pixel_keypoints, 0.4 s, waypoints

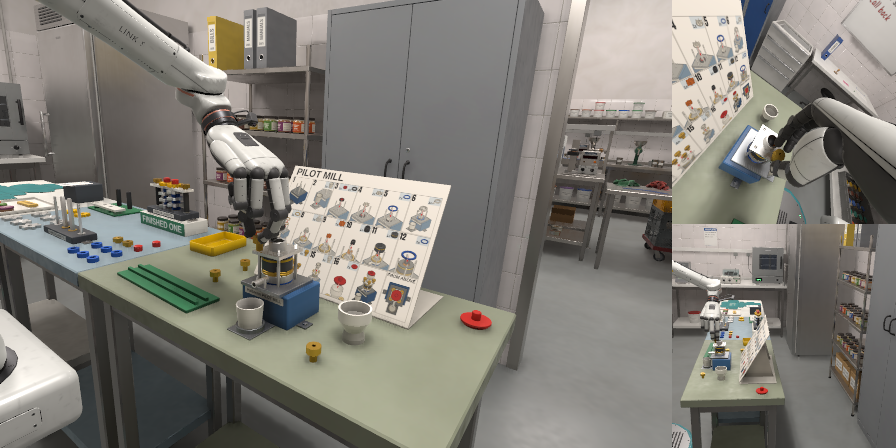R -144 11 724, -5 97 23, 81 17 -56, 26, tips 22 41 178, 34 88 178, 9 89 178, -14 57 93, -30 55 84. Base. Camera 371, 5 -97 -25

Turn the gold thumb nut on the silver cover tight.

R422411496412507480434507516t500504499i500501500m500499500r500500500l500500500 B500500500
